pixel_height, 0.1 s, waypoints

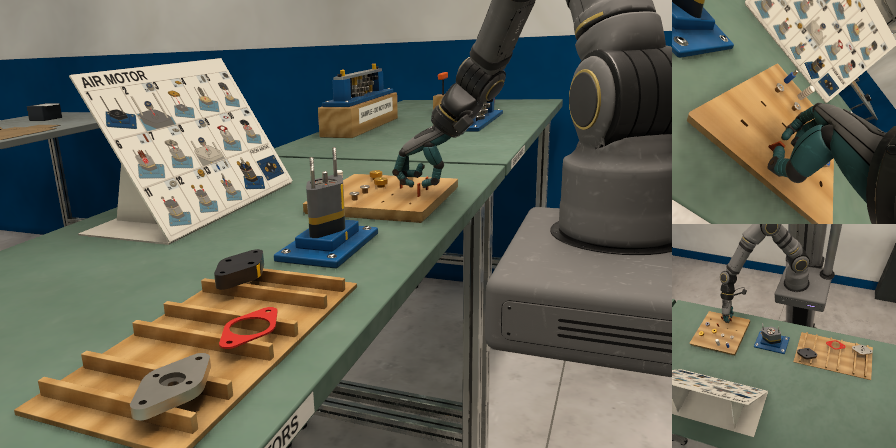R 132 278 1105, 0 100 0, -91 1 41, 6, tips 15 26 90, 15 52 91, 5 37 62. Base. Camera 306, -2 29 96, 100 5 0

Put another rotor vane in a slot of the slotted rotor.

R417187029500499500495t500504500i500495500m500500500 B500500500
